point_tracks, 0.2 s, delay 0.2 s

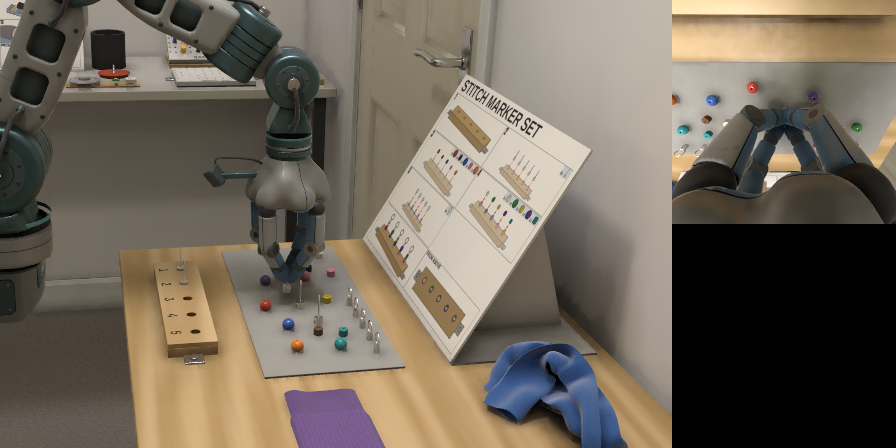R -67 59 1400, -4 94 34, 53 -27 81, 0, tips 0 -6 158, 7 0 158, 0 10 158, -9 0 158. Base. Camera 580, 4 -94 -34
0: (286.9, 182.3, 1.359)
1: (280.9, 269.3, 1.392)
2: (289.3, 264.8, 1.408)
3: (0.000, -0.006, 0.158)
4: (0.007, 0.000, 0.158)
5: (0.000, 0.010, 0.158)
6: (-0.009, 0.000, 0.158)
base: (0.000, 0.000, 0.000)

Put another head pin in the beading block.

0: (238.3, 172.3, 1.327)
1: (233.4, 261.6, 1.360)
2: (242.5, 257.1, 1.376)
3: (0.000, 0.000, 0.155)
4: (-0.002, 0.001, 0.153)
5: (0.000, 0.002, 0.153)
6: (0.000, 0.001, 0.153)
